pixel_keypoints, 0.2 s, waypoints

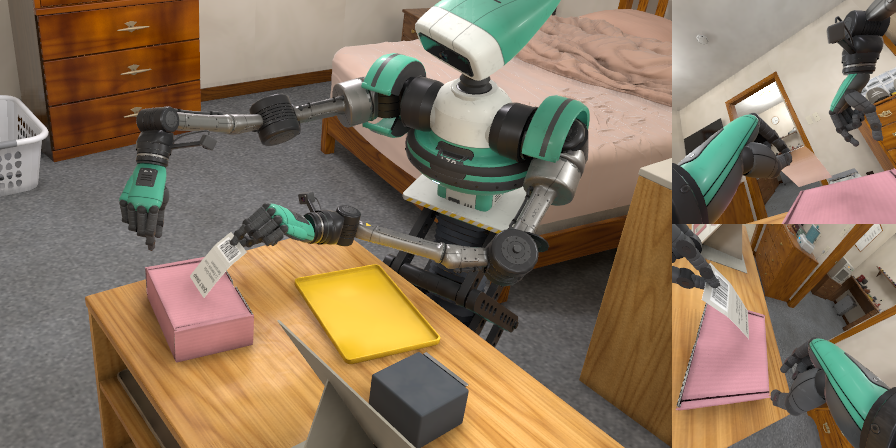R -345 25 1443, -7 87 49, -8 49 -87, 17, tips 15 24 124, 15 70 126, 7 43 74, -10 41 65, -22 39 59. L -177 34 1384, -83 53 -16, 24 61 75, 0, tips 15 -45 123, 16 -53 125, 7 -45 63, -10 -43 56, -22 -42 51. Base. Camera 1717, 7 -87 -49

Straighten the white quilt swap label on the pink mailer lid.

R316433500323509502316526498t500501500i500500500r500500500l500500500 L434473509383532509380523509t505474486i506529484m500500500r500501501l501501501 B500500501
